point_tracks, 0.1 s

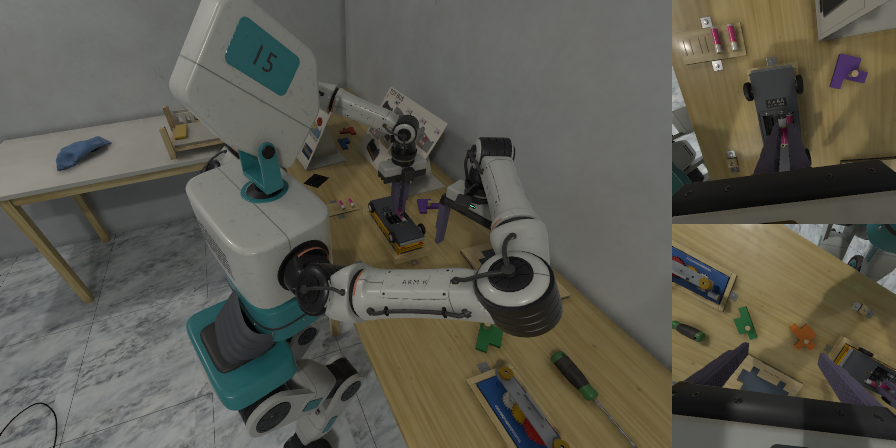R 300 68 785, 5 76 65, -61 -49 62, 128. L 193 -50 1039, 4 76 65, 95 -24 22, 13. Base. Camera 1506, -5 -76 -65
0: (474.2, 212.1, 0.708)
1: (491.1, 270.4, 0.739)
2: (437.5, 235.9, 0.831)
10: (400.6, 173.9, 0.961)
11: (402.1, 205.7, 1.043)
12: (392.5, 208.1, 1.036)
base: (0.000, 0.000, 0.000)

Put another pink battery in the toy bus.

0: (474.0, 212.0, 0.708)
1: (491.0, 270.3, 0.739)
2: (437.4, 235.8, 0.831)
10: (400.5, 174.5, 0.963)
11: (400.2, 206.7, 1.043)
12: (394.3, 208.2, 1.038)
